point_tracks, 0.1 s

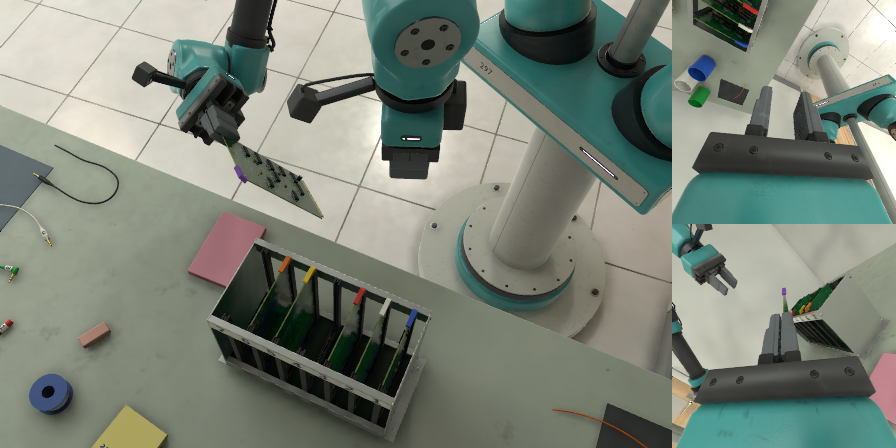R -153 -124 878, 35 63 -69, -67 69 29, 1. L 76 -73 662, 6 50 87, 9 -87 49, 30. Camera 922, 0 -51 -86
0: (203.9, 89.3, 0.961)
1: (227.1, 126.5, 0.875)
2: (217.8, 137.6, 0.881)
10: (413.5, 69.3, 0.559)
11: (409.2, 132.3, 0.675)
12: (407.7, 171.5, 0.650)

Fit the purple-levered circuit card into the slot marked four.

0: (215.6, 97.4, 0.910)
1: (262.5, 129.9, 0.835)
2: (252.1, 141.3, 0.836)
10: (375.0, 56.0, 0.574)
11: (383.1, 119.9, 0.689)
12: (372.3, 157.1, 0.666)
